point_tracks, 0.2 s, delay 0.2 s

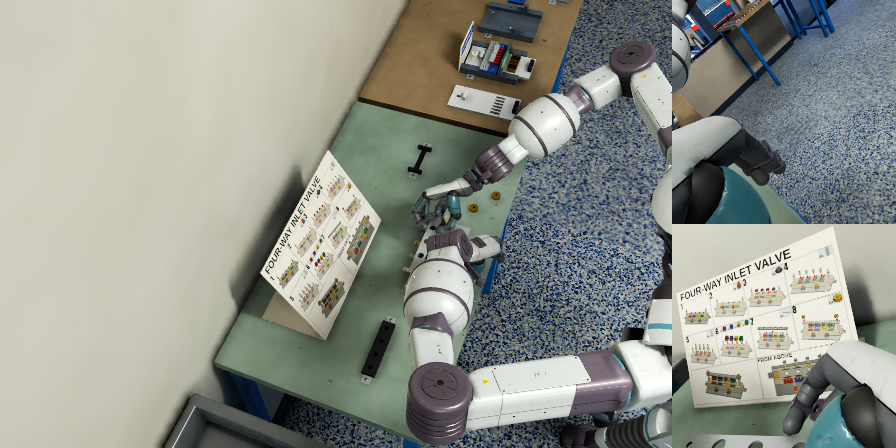R 258 21 1995, -25 96 7, -92 -26 28, 11, tips 25 35 134, 26 77 136, 9 56 79. L 373 126 1889, 7 57 82, -72 60 -36, 119, tips 22 14 152, 34 -130 154, 9 -130 155. Base. Camera 1772, -7 -57 -82
0: (440.9, 188.3, 1.986)
1: (434.7, 232.3, 1.991)
2: (423.9, 229.3, 1.999)
3: (0.025, 0.035, 0.134)
4: (0.026, 0.077, 0.136)
5: (0.009, 0.056, 0.079)
10: (483.2, 246.4, 1.791)
11: (461.1, 288.4, 1.865)
12: (495.8, 255.0, 1.914)
13: (0.022, 0.014, 0.152)
14: (0.034, -0.130, 0.154)
15: (0.009, -0.130, 0.155)
base: (0.000, 0.000, 0.000)

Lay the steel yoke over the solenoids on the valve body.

0: (440.2, 188.1, 1.987)
1: (432.6, 231.5, 1.993)
2: (425.6, 229.7, 1.998)
3: (0.026, 0.046, 0.129)
4: (0.028, 0.068, 0.131)
5: (0.009, 0.055, 0.079)
10: (483.4, 246.4, 1.791)
11: (461.2, 288.4, 1.865)
12: (495.9, 255.0, 1.914)
13: (0.022, 0.013, 0.152)
14: (0.034, -0.129, 0.154)
15: (0.009, -0.130, 0.154)
